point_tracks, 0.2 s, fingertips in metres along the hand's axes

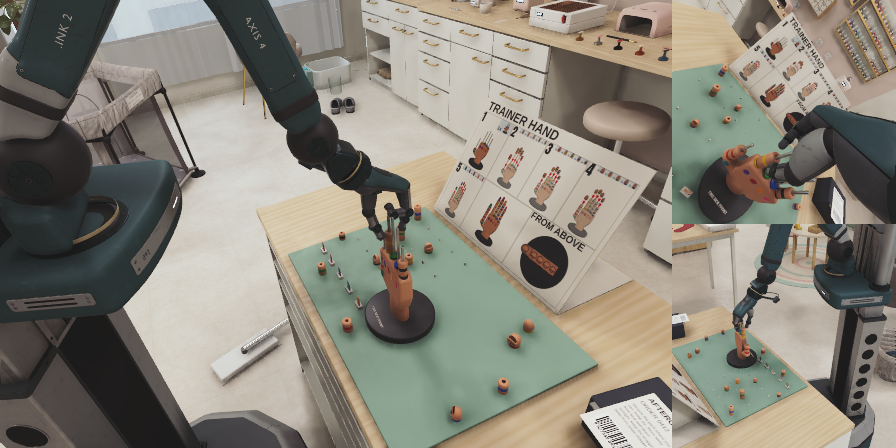R 99 8 800, 18 86 47, 89 -35 29, 16, tips 15 25 125, 15 68 125, 6 44 70. Base. Camera 685, -12 -80 -58
0: (381.5, 165.0, 0.744)
1: (381.7, 230.9, 0.795)
2: (399.1, 223.8, 0.806)
3 thumb: (0.015, 0.025, 0.125)
4 index: (0.015, 0.068, 0.125)
5 middle: (0.006, 0.044, 0.070)
base: (0.000, 0.000, 0.000)

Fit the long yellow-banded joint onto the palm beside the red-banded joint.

0: (378.7, 154.9, 0.741)
1: (379.0, 221.5, 0.793)
2: (396.1, 214.6, 0.804)
5 middle: (0.006, 0.045, 0.078)
